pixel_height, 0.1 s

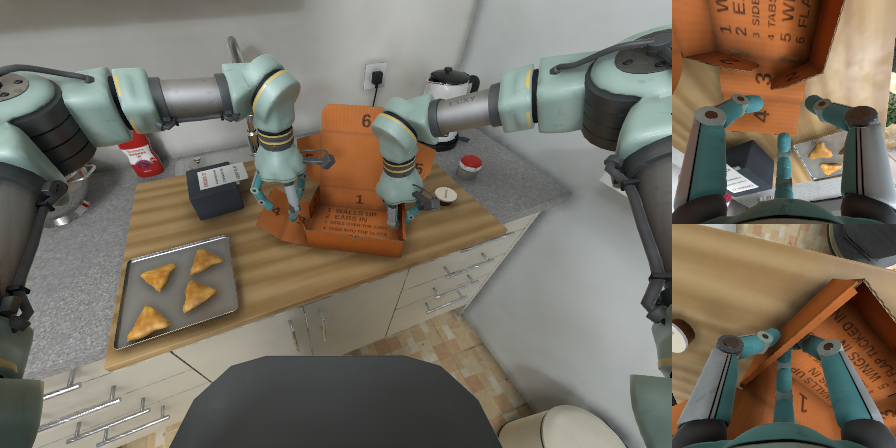R 147 459 435, 17 99 1, -98 17 -5, 2, tips 0 -13 145, 4 5 143, -6 4 144. L -107 402 428, -2 100 0, 46 1 -89, 55, tips 0 36 147, 31 -18 147, -31 -18 147. Base. Head 0 47. Camera 526, 0 73 68, 100 0 0

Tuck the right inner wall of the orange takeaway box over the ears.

R399219067500497500521t500523485i476483478m526484477 L284203122500500501499t500500500i500500500m500500500 E499500
